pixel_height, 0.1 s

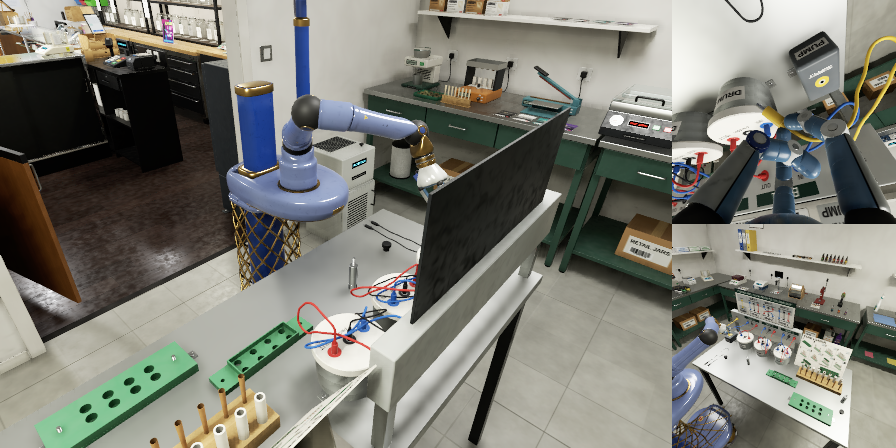R 335 617 1108, 36 86 -37, 90 -42 -9, 15, tips 0 27 100, 9 4 143, -9 5 143. Base. Camera 794, 1 51 86, 100 -2 0

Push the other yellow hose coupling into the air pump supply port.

R454204199499515473486t500500500i486498492m514497492 B500500500
